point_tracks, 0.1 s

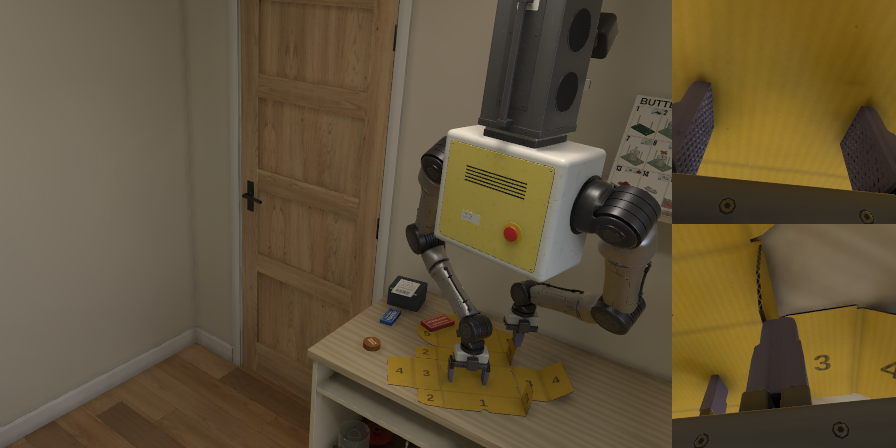R 572 368 1812, -6 92 38, 100 8 -5, 0. L 397 464 1735, -6 92 38, 100 8 -5, 90. Base. Camera 1076, 6 -92 -38
0: (522.8, 306.3, 1.767)
1: (512.7, 338.9, 1.813)
2: (519.1, 339.5, 1.812)
10: (471.8, 342.6, 1.690)
11: (484.3, 377.9, 1.732)
12: (447.7, 374.4, 1.738)
base: (0.000, 0.000, 0.000)

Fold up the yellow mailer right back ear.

0: (512.3, 310.3, 1.773)
1: (502.4, 342.7, 1.819)
2: (508.8, 343.2, 1.818)
10: (471.3, 345.5, 1.693)
11: (483.8, 380.6, 1.736)
12: (447.3, 377.1, 1.741)
